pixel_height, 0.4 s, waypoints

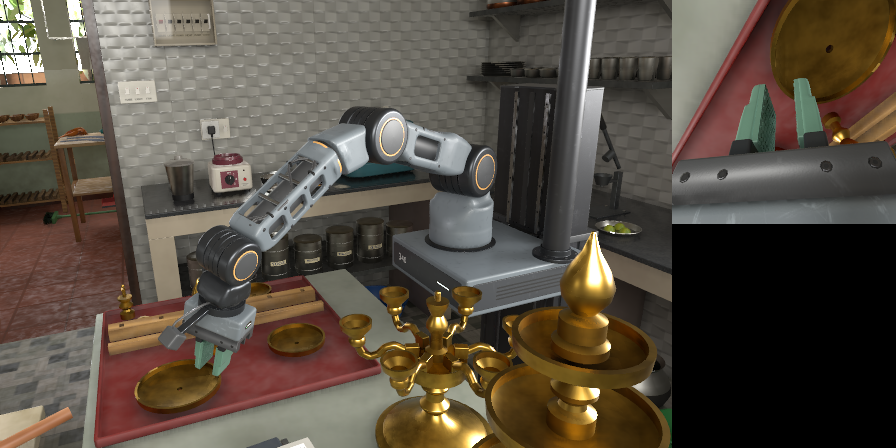R -209 450 719, -24 97 9, -92 -26 30, 20. Base. Camera 528, -1 31 95, 100 3 0

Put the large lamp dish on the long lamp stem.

R212388022500499500500 B500500500
